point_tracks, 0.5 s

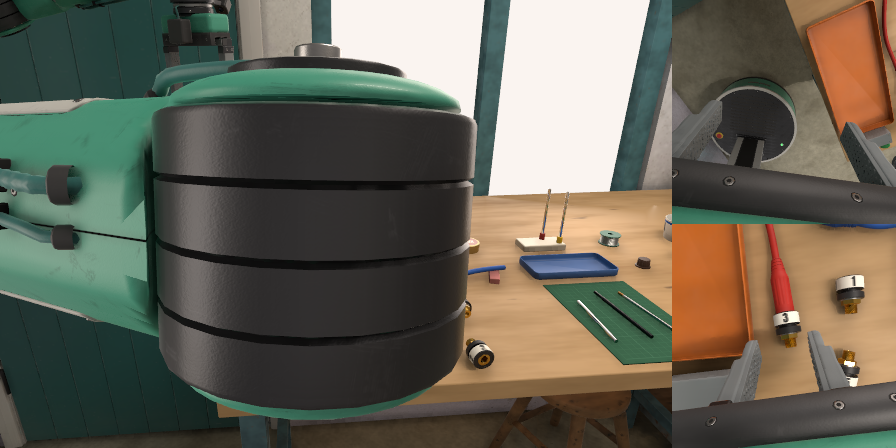R 41 97 670, -4 70 71, 99 -6 11, 44. L -234 -232 816, 1 93 36, 87 18 -47, 110. Camera 1208, -1 -93 -36
0: (371.1, 232.6, 0.585)
1: (341.5, 292.0, 0.667)
2: (385.3, 288.9, 0.674)
10: (192.8, 14.4, 0.773)
11: (229.1, 91.3, 0.786)
12: (174.5, 88.1, 0.847)

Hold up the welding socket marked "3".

0: (371.2, 241.2, 0.591)
1: (341.5, 298.4, 0.674)
2: (384.8, 295.0, 0.681)
10: (192.3, 14.2, 0.773)
11: (228.7, 91.1, 0.786)
12: (174.1, 88.0, 0.847)
